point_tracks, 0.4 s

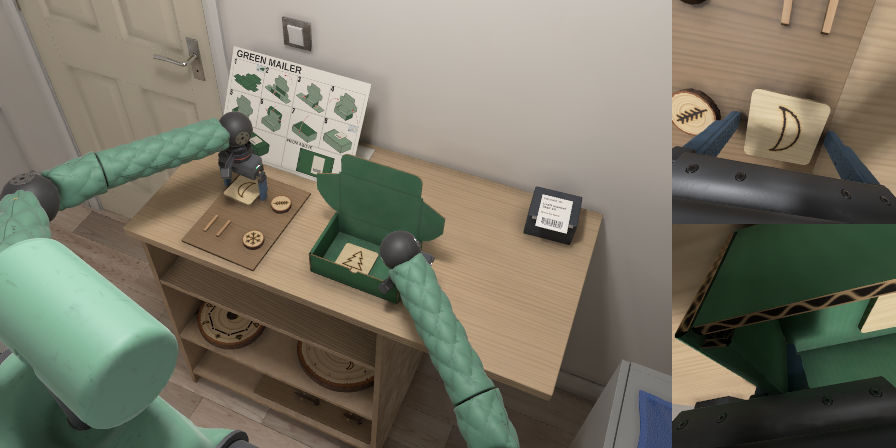R 191 98 1604, 26 19 95, -90 -31 31, 9. L -248 -99 1786, 2 66 75, -87 -36 34, 110. Base. Camera 2172, -2 -67 -75
0: (405.4, 255.9, 1.491)
1: (418.5, 265.0, 1.600)
2: (407.4, 261.2, 1.609)
10: (238.6, 154.4, 1.696)
11: (225.1, 178.9, 1.808)
12: (264.1, 195.2, 1.764)
base: (0.000, 0.000, 0.000)

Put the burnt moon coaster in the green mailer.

0: (405.2, 256.2, 1.491)
1: (416.7, 264.5, 1.602)
2: (409.1, 261.8, 1.608)
10: (238.7, 154.3, 1.696)
11: (229.7, 180.6, 1.803)
12: (259.4, 193.0, 1.769)
